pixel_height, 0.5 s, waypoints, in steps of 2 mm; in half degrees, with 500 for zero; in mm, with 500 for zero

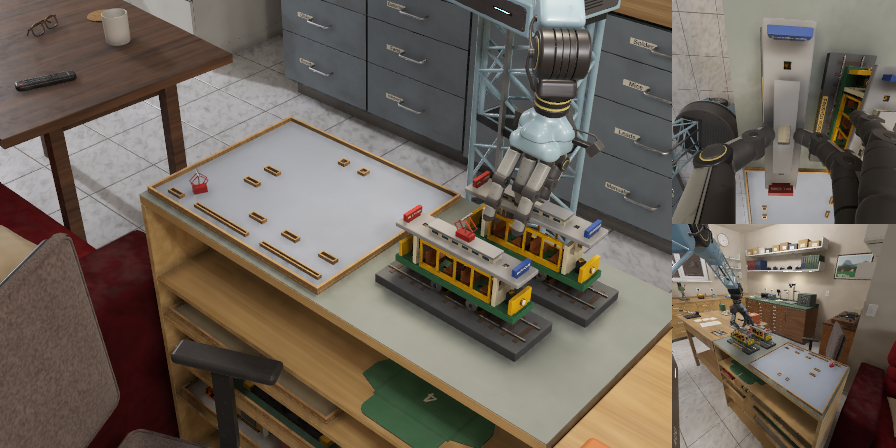R 337 917 1391, -4 100 2, -70 -1 -72, 23, tips 0 -24 175, 30 94 176, 0 22 177, -30 94 176. Camera 1957, -1 57 82, 100 2 0

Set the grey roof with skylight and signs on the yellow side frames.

R535202514500500500485t500522491i500500500m500466484r500500500
